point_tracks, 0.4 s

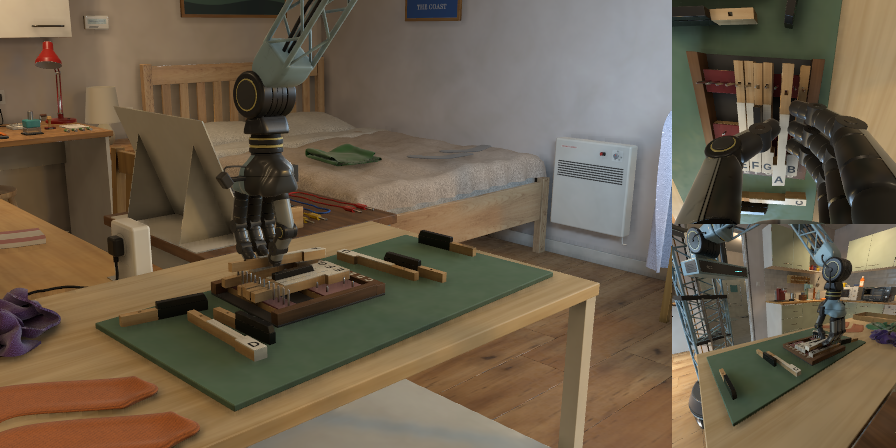R -120 49 1340, 1 98 18, -65 -13 75, 7, tips 0 -17 176, 30 15 177, 0 14 178, -30 14 179. Camera 473, 0 -97 -26
0: (266.3, 184.0, 1.318)
1: (272.7, 251.7, 1.329)
2: (263.8, 249.3, 1.350)
3: (0.000, -0.017, 0.176)
4: (0.030, 0.015, 0.177)
5: (0.000, 0.014, 0.178)
6: (-0.030, 0.014, 0.179)

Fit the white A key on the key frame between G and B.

0: (267.0, 188.2, 1.319)
1: (272.0, 255.5, 1.334)
2: (265.3, 253.6, 1.349)
3: (0.000, -0.006, 0.172)
4: (0.030, 0.009, 0.175)
5: (0.000, 0.009, 0.176)
6: (-0.030, 0.007, 0.177)
